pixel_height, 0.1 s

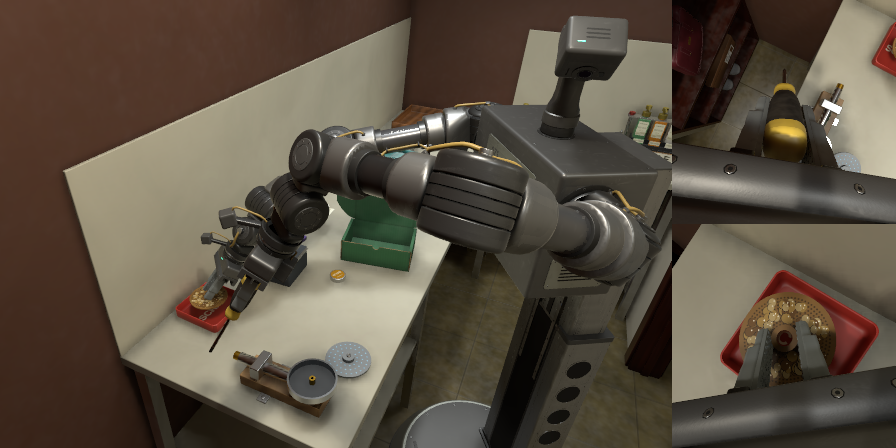R -316 834 976, -57 80 -18, -31 0 95, 25. L -142 539 618, -46 89 0, 20 11 97, 29. Base. Camera 908, 1 53 85, 100 -3 0

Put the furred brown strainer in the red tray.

R206290069500502500494 L243295369500500500471
